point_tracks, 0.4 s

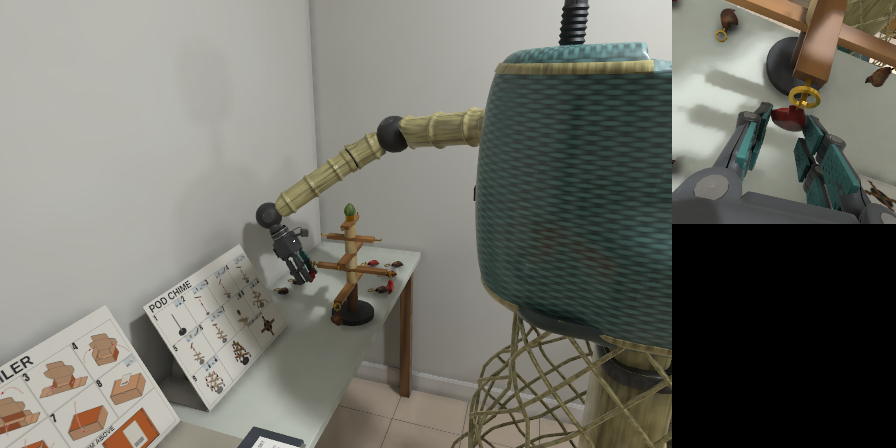R -100 168 1585, 51 85 14, -29 32 -90, 38. Base. Camera 803, -4 -94 -33
0: (286.0, 243.3, 1.569)
1: (308.0, 270.1, 1.612)
2: (301.8, 277.4, 1.559)
base: (0.000, 0.000, 0.000)

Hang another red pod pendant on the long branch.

0: (286.9, 244.2, 1.570)
1: (308.8, 271.1, 1.611)
2: (303.0, 278.1, 1.561)
